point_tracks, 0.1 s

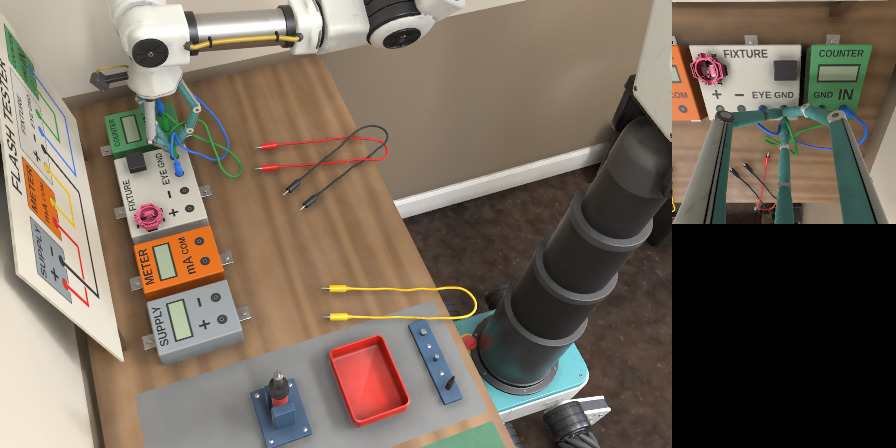R -292 -144 1150, -6 55 83, 18 -81 55, 5, tips 0 -10 197, 8 0 197, -7 5 197. Base. Camera 981, 5 -55 -84
0: (157.6, 92.5, 1.051)
1: (166.9, 146.7, 1.144)
2: (171.4, 136.2, 1.157)
3: (0.000, -0.010, 0.197)
4: (0.008, 0.000, 0.197)
5: (-0.007, 0.005, 0.197)
base: (0.000, 0.000, 0.000)

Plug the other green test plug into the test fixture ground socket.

0: (158.0, 94.0, 1.054)
1: (164.7, 154.2, 1.139)
2: (174.3, 131.5, 1.168)
3: (0.000, -0.022, 0.199)
4: (0.021, 0.013, 0.200)
5: (-0.022, 0.011, 0.200)
